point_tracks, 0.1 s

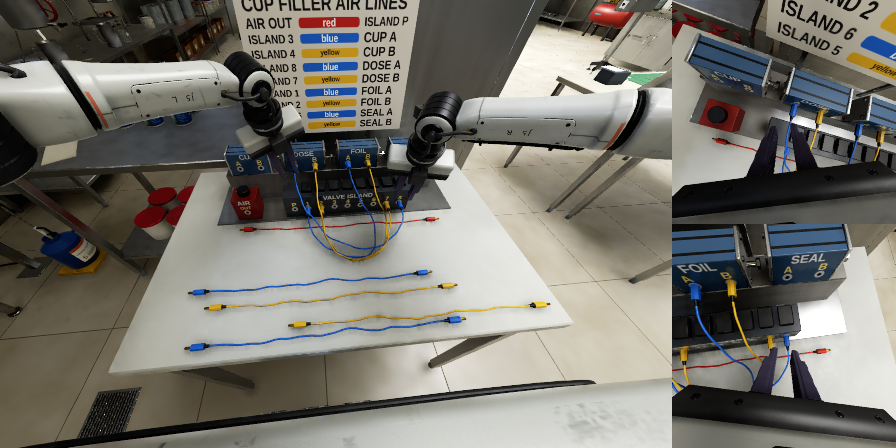R 184 -81 606, 6 35 94, 98 14 -12, 24. L -130 -146 602, 3 32 95, 85 -51 14, 24. Base. Head -5 50. Camera 1369, 0 -64 -77
0: (414.7, 167.2, 0.494)
1: (394.6, 191.9, 0.609)
2: (411.2, 193.9, 0.603)
10: (273.6, 138.5, 0.488)
11: (293.8, 164.8, 0.605)
12: (279.3, 172.5, 0.599)
base: (0.000, 0.000, 0.000)
head: (-0.094, 0.872)

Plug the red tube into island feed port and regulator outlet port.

0: (416.5, 166.9, 0.495)
1: (397.7, 191.4, 0.611)
2: (414.3, 194.5, 0.603)
10: (266.8, 140.8, 0.482)
11: (284.4, 167.9, 0.600)
12: (270.4, 176.6, 0.589)
